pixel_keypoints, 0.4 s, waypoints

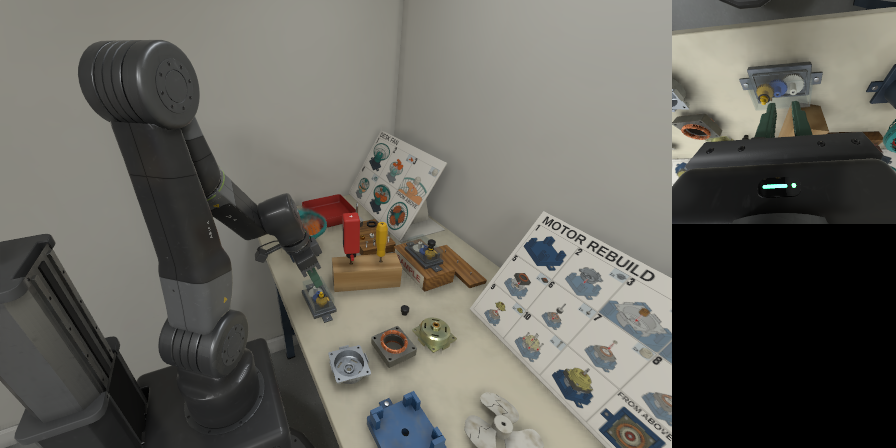R -53 143 854, 31 74 59, -39 -47 79, 22. Base. Camera 649, -2 -85 -52

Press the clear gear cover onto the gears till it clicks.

R462533502480584512477577491 B500500500
